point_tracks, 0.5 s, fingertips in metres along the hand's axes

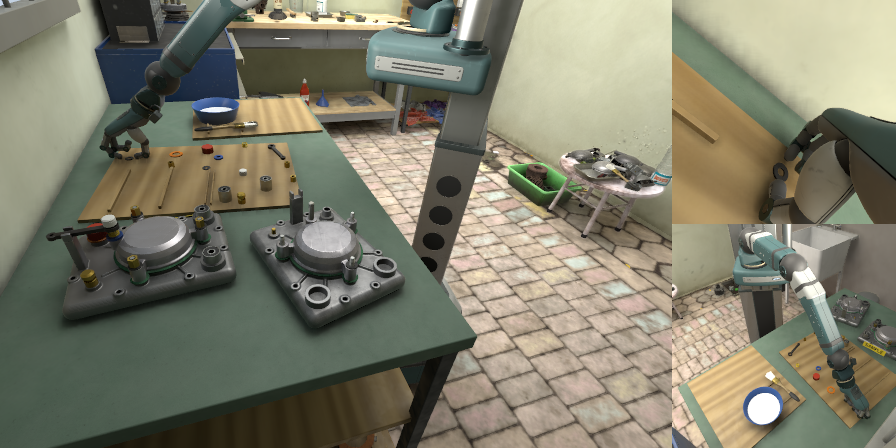R -539 -167 934, -10 81 58, -98 1 -18, 15, tips 17 26 106, 17 68 108, 6 43 74. Base. Camera 1251, 6 -81 -59
0: (116.8, 113.8, 0.864)
1: (136.0, 159.2, 0.937)
2: (121.3, 158.9, 0.931)
3 thumb: (0.017, 0.026, 0.106)
4 index: (0.017, 0.068, 0.108)
5 middle: (0.006, 0.043, 0.074)
base: (0.000, 0.000, 0.000)

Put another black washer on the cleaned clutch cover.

0: (117.0, 114.6, 0.866)
1: (134.6, 159.8, 0.938)
2: (123.0, 159.6, 0.933)
3 thumb: (0.018, 0.031, 0.107)
4 index: (0.018, 0.063, 0.108)
